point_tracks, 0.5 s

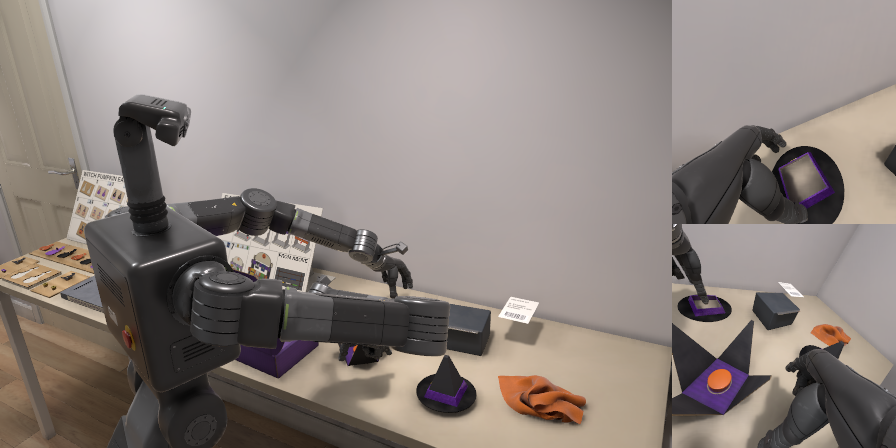R 73 309 1323, 3 81 58, 99 -10 9, 70, tips 15 -12 123, 16 102 125, 6 43 74, -10 40 66, -22 39 60. L 191 199 1617, 30 92 25, -45 36 -81, 85, tips 15 3 124, 23 -97 125, 6 -96 125, -10 -40 66, -22 -39 60. Base. Camera 867, -7 -92 -38
0: (365.6, 316.7, 1.254)
1: (347.1, 355.1, 1.319)
2: (384.1, 350.4, 1.328)
3: (0.015, -0.012, 0.123)
4: (0.016, 0.102, 0.125)
5: (0.006, 0.043, 0.074)
6: (-0.010, 0.040, 0.066)
7: (-0.022, 0.039, 0.060)
10: (389.4, 253.8, 1.587)
11: (394.0, 299.8, 1.574)
12: (406.9, 283.2, 1.659)
13: (0.015, 0.003, 0.124)
14: (0.023, -0.097, 0.125)
15: (0.006, -0.096, 0.125)
16: (-0.010, -0.040, 0.066)
17: (-0.022, -0.039, 0.060)
base: (0.000, 0.000, 0.000)

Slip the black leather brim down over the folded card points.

0: (365.6, 316.7, 1.254)
1: (347.2, 355.2, 1.319)
2: (384.0, 350.4, 1.328)
3: (0.016, -0.012, 0.122)
4: (0.016, 0.105, 0.123)
6: (-0.010, 0.041, 0.066)
7: (-0.021, 0.039, 0.059)
10: (389.4, 256.8, 1.590)
11: (394.8, 302.6, 1.577)
12: (406.6, 285.8, 1.663)
14: (0.023, -0.096, 0.125)
17: (-0.021, -0.038, 0.059)
